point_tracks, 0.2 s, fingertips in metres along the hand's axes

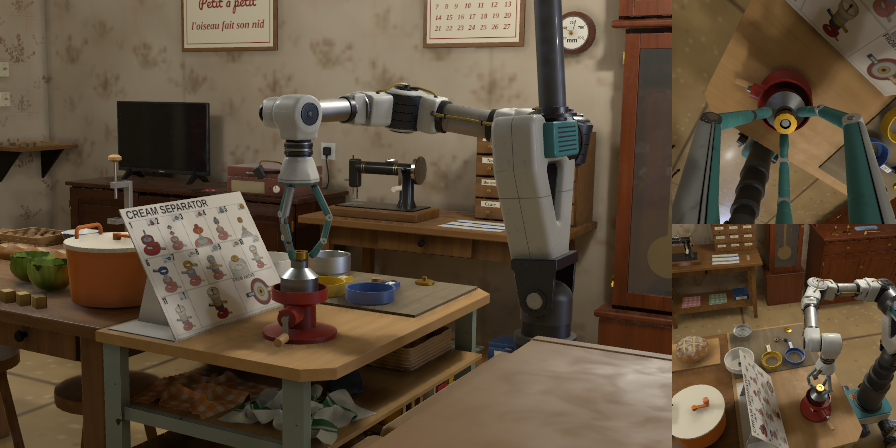R -78 61 1980, 0 99 14, 41 -13 90, 43, tips 0 -28 199, 24 14 199, -24 14 199. Base. Camera 526, 1 -99 -14
0: (297.6, 195.0, 1.963)
1: (290.9, 254.3, 1.952)
2: (304.4, 249.6, 2.009)
3 thumb: (0.000, -0.028, 0.199)
4 index: (0.024, 0.014, 0.199)
5 middle: (-0.024, 0.014, 0.199)
base: (0.000, 0.000, 0.000)

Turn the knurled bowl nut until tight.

0: (298.3, 195.0, 1.963)
1: (300.8, 254.5, 1.949)
2: (296.2, 249.4, 2.010)
